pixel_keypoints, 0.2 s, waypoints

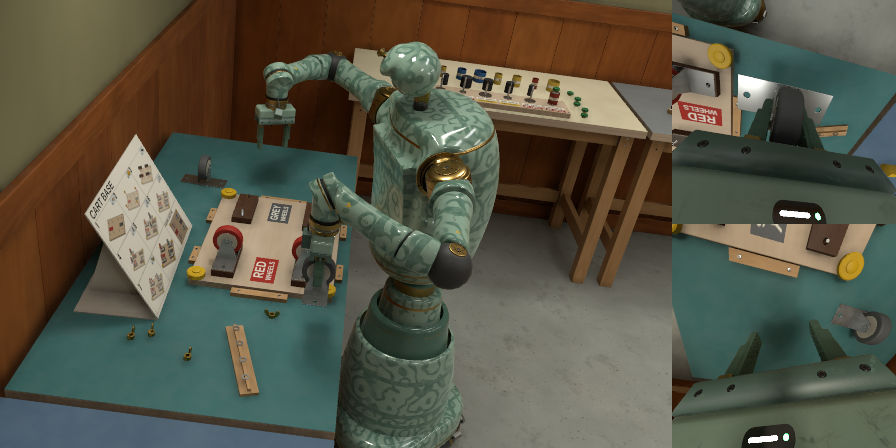R -192 -242 2182, -12 86 50, -92 9 -38, 68. L -39 116 1606, -11 86 50, -6 50 -86, 32. Base. Camera 1073, 12 -86 -50

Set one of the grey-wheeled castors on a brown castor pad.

R439324500 L488475528482546536482538519 B500500501
